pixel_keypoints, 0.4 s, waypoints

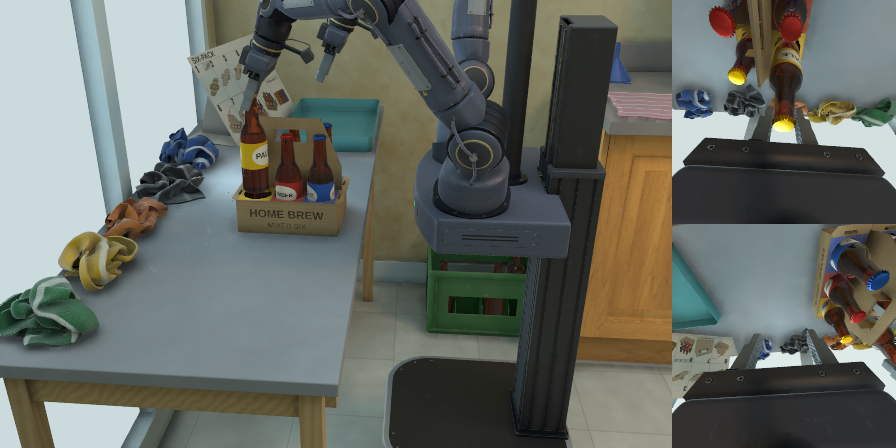R -32 -371 1740, -36 82 45, -14 42 -89, 65. L -192 -267 1545, -36 82 45, -14 43 -89, 29. Base. Camera 719, -1 -90 -43

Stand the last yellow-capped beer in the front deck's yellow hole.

R504206500 L430266510412343518415339502 B500500500
